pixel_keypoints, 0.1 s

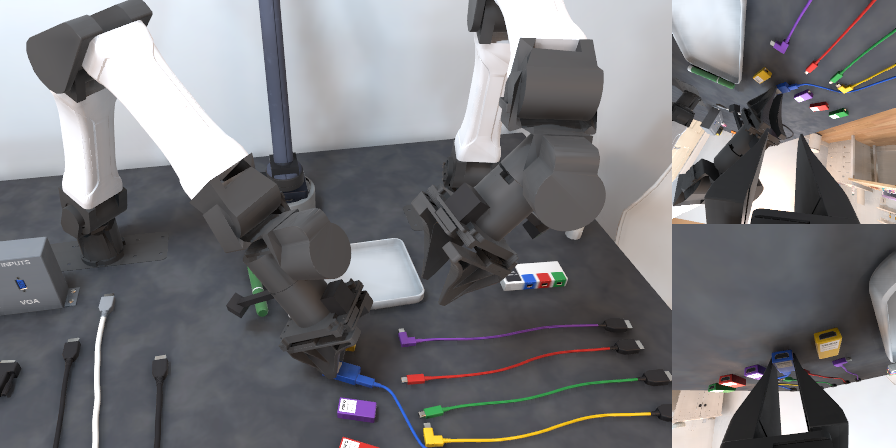R -6 179 723, 56 75 37, 34 -61 72, 21. L 117 69 644, -65 68 35, 39 69 -61, 36. Camera 615, 0 -77 -64

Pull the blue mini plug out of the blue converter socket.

R436603475495710487501679478 L685493488611626487590568491
